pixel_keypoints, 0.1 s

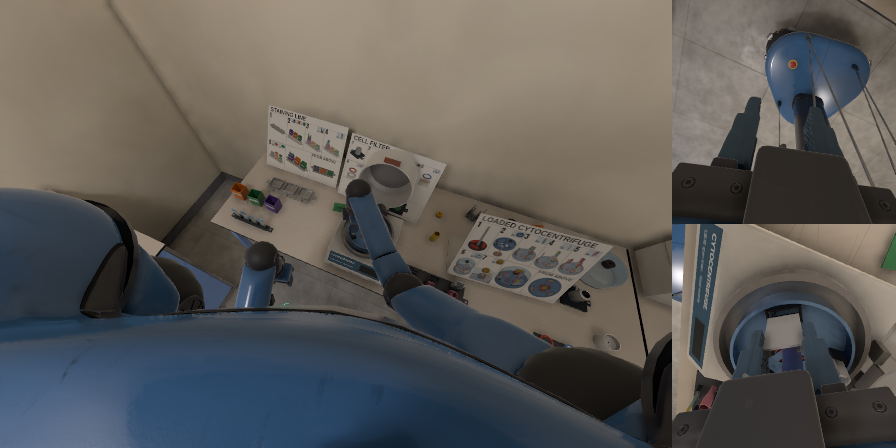R 69 5 885, 0 48 88, -14 -87 47, 34. L -176 184 733, 0 47 88, 99 13 -7, 44. Base. Camera 954, 0 -47 -88

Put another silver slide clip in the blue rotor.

R519477502518508506516494499 L437566499 B500500500
